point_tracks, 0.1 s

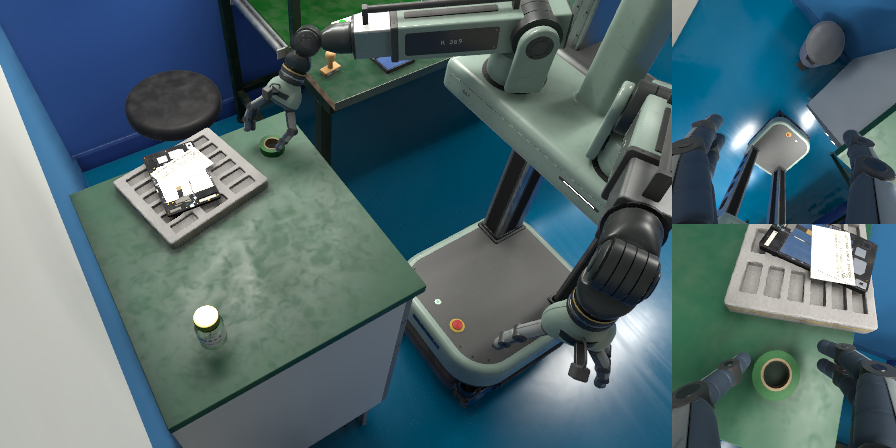R -170 -214 1326, -44 78 44, -79 -57 22, 73, tips 0 -46 146, 12 44 147, -12 45 147. L 318 199 818, -2 59 80, -95 -27 17, 126, tips 0 75 145, 12 -74 147, -12 -74 147. Camera 997, 2 -59 -80
0: (284.3, 89.8, 1.274)
1: (279.3, 144.6, 1.316)
2: (249.6, 123.9, 1.337)
3: (0.000, -0.046, 0.146)
4: (0.012, 0.044, 0.147)
5: (-0.012, 0.045, 0.147)
10: (580.0, 320.4, 0.721)
11: (500.2, 342.0, 0.830)
12: (600.2, 372.4, 0.805)
13: (0.000, 0.075, 0.145)
14: (0.012, -0.074, 0.147)
15: (-0.012, -0.074, 0.147)

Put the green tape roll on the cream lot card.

0: (288.6, 89.5, 1.286)
1: (284.1, 144.6, 1.322)
2: (254.1, 124.3, 1.347)
4: (0.012, 0.046, 0.147)
5: (-0.012, 0.046, 0.147)
10: (580.0, 320.5, 0.721)
11: (500.2, 342.0, 0.830)
12: (600.2, 372.5, 0.805)
